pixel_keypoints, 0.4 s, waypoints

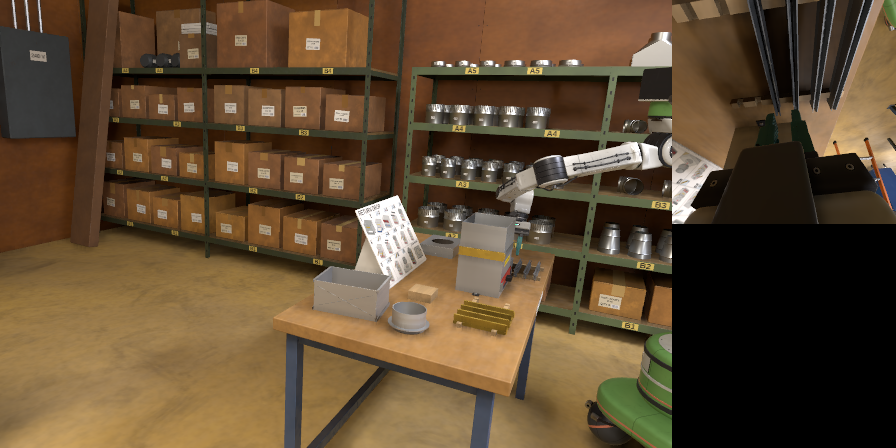R 702 110 1937, -19 98 -6, 91 15 -39, 22. Base. Camera 604, 4 -97 -22

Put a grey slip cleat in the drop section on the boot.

R676500510665542509676545508 B500500500
